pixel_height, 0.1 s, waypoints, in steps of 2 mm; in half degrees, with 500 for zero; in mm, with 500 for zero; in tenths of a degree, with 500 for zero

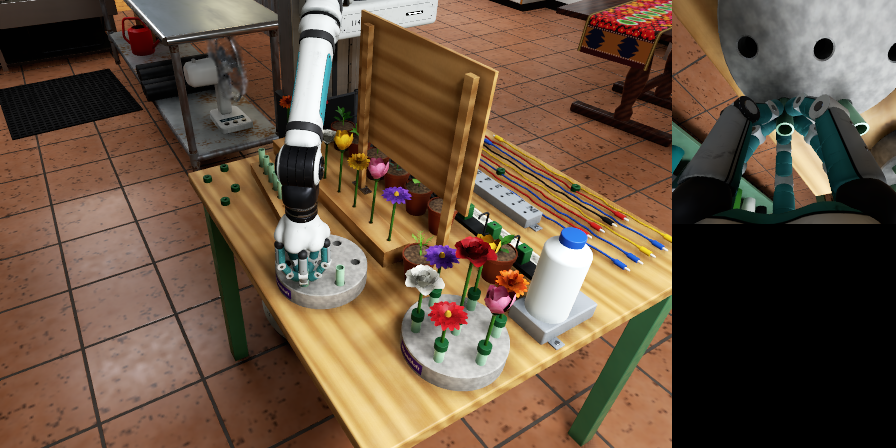R -58 704 743, 0 100 0, 64 0 -77, 15, tips 0 -15 148, 16 -6 147, 10 13 147, -9 12 148, -14 -5 147. Base. Camera 1578, 1 61 79, 100 -1 0

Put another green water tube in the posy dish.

R303273436500498500501t500499499i500500499m501500500r501500499l500500499 B501500500
